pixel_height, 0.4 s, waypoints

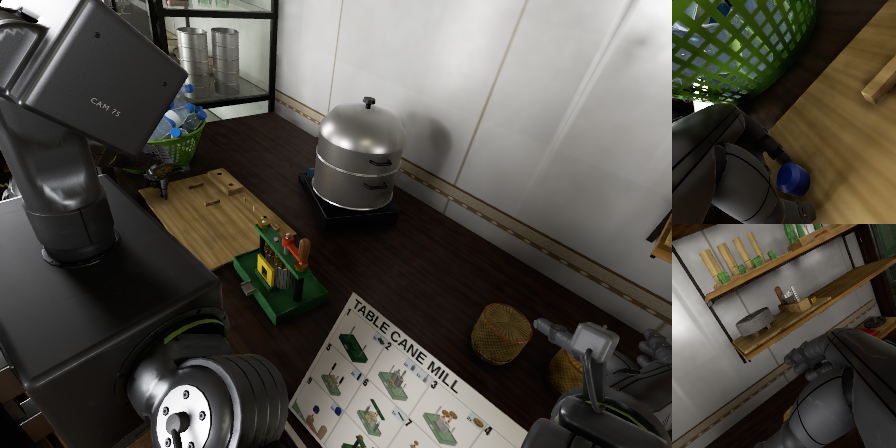R 294 256 215, 18 33 93, 98 -10 -15, 81, tips 13 -10 103, 18 89 104, 3 90 105, -11 90 102, -24 88 86. L -496 728 1050, 0 100 0, 55 0 -83, 22, tips 13 -13 105, 13 -59 105, 5 -36 62, -8 -34 56, -17 -33 50. Base. Camera 752, 8 59 80, 99 -14 0

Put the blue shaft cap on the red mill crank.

R597333496500500500500t500500500 L162192024500500500488t500492500i500509500m500500501r500500501l500500501 B500500500
